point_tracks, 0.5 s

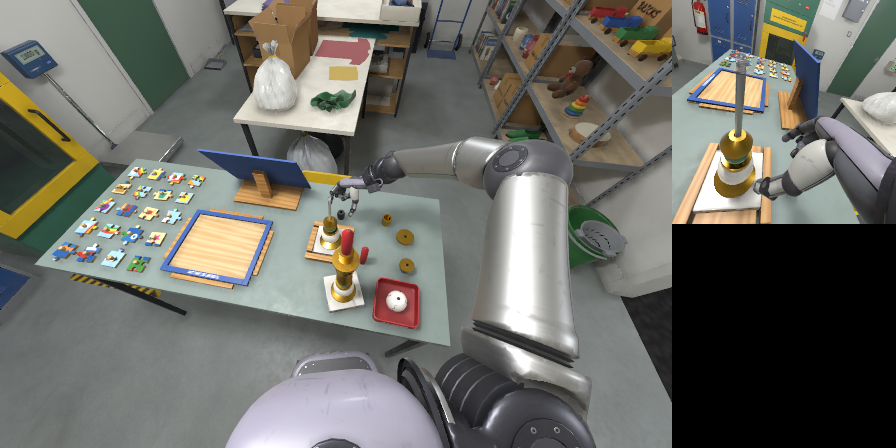R 13 -50 682, -31 81 50, -78 -52 35, 41, tips 13 3 104, 13 75 105, 5 36 62, -8 33 55. Base. Head -5 57. Camera 680, 0 -55 -83
0: (353.8, 167.9, 0.623)
1: (347.7, 211.0, 0.672)
2: (331.5, 200.9, 0.693)
3: (0.013, 0.003, 0.104)
4: (0.013, 0.075, 0.105)
5: (0.005, 0.036, 0.062)
6: (-0.008, 0.033, 0.055)
base: (0.000, 0.000, 0.000)
head: (-0.091, 0.988)

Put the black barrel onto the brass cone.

0: (357.5, 175.2, 0.720)
1: (348.3, 211.3, 0.772)
2: (336.3, 200.4, 0.798)
3: (0.013, 0.002, 0.104)
4: (0.013, 0.076, 0.105)
5: (0.005, 0.036, 0.061)
6: (-0.008, 0.033, 0.056)
head: (-0.089, 0.985)
